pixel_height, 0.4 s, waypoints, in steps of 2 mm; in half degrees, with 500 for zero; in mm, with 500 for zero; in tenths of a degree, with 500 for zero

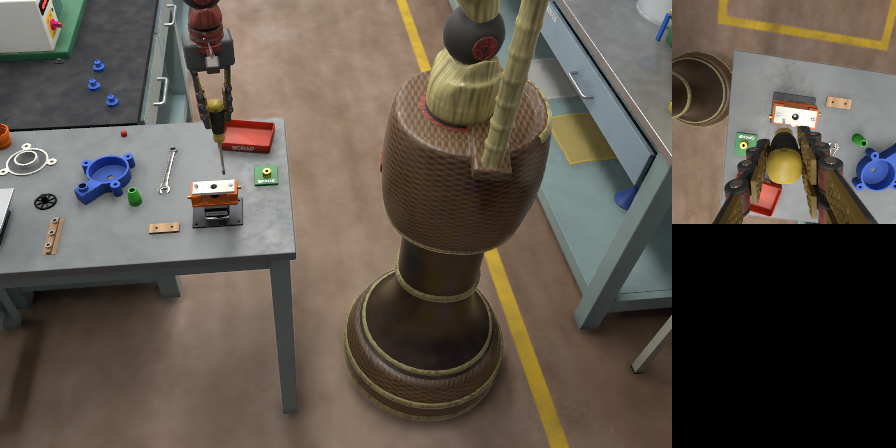R -232 820 1052, -2 100 -2, -96 -2 -29, 31. Base. Camera 1974, 1 74 67, 100 -2 0

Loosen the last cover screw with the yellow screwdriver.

R219113575498611500470 B500500500
